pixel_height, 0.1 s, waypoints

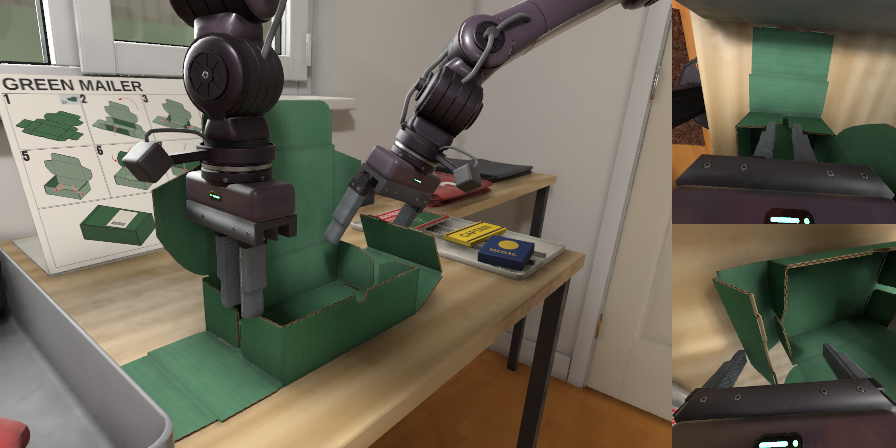R 45 205 598, -46 89 2, -66 -32 -67, 110. L -84 209 413, 1 100 -2, -72 2 69, 23. Base. Camera 276, 1 30 95, 100 -4 0

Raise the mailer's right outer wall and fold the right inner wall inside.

R364243061499500501499 L242307058500499500502 B500500500
